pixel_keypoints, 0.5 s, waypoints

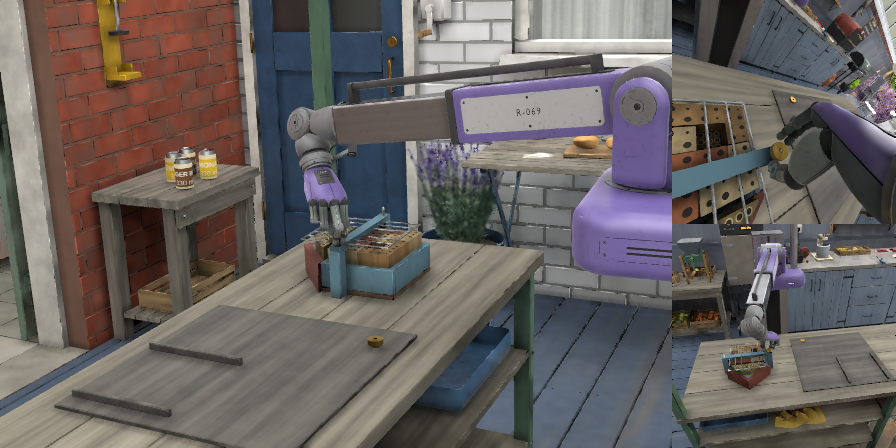R 0 23 1892, 4 96 27, 29 25 -92, 33, tips 15 24 122, 23 71 123, 7 72 123, -9 32 79, -18 32 70. Base. Camera 674, -5 -96 -28

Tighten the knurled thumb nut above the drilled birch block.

R496427500496512497502521503t500502500i500492500m500490500r500500499l500500500 B500500500
